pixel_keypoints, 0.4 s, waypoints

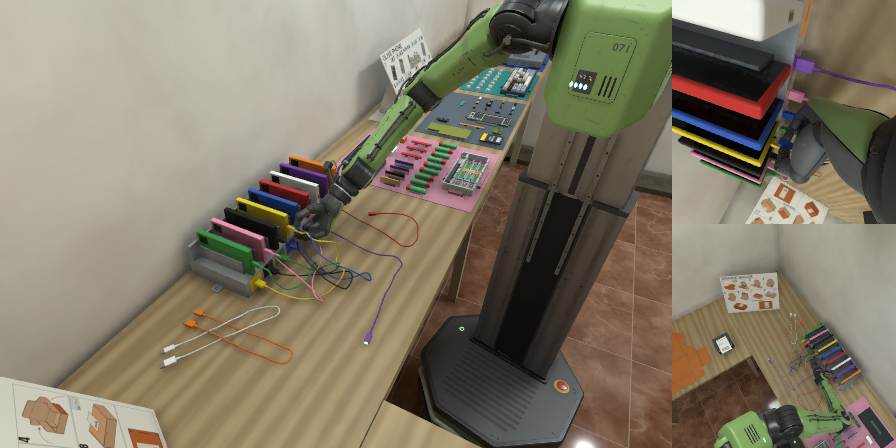R -108 16 1095, -79 36 -50, -2 79 61, 1, tips 18 35 105, 18 59 107, 7 43 70, -10 41 63. Base. Camera 789, -2 -78 -63

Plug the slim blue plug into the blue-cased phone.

R494482501457504504457511499t500503499i501496499m500500495r500501494 B500500500
